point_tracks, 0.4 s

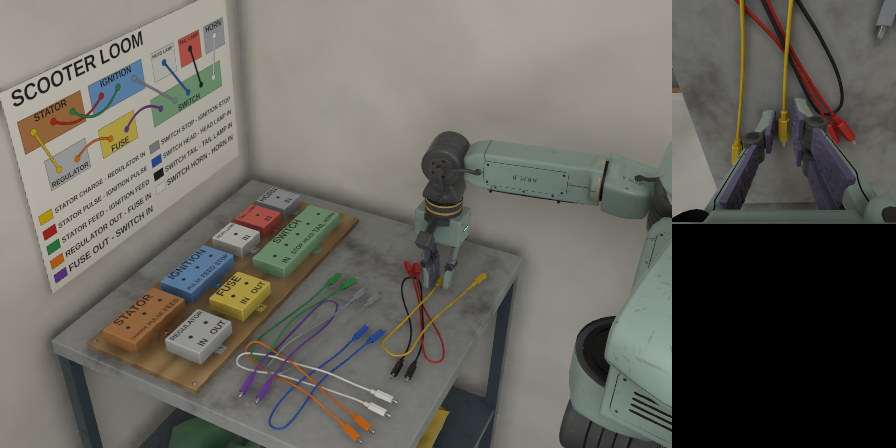R 185 94 1422, 3 81 58, -86 -28 43, 17. Base. Camera 892, -1 -83 -56
0: (441.8, 220.7, 1.352)
1: (447.9, 278.5, 1.414)
2: (428.9, 272.1, 1.430)
base: (0.000, 0.000, 0.000)

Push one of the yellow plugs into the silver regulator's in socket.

0: (441.6, 223.5, 1.355)
1: (447.7, 281.0, 1.417)
2: (428.8, 274.6, 1.433)
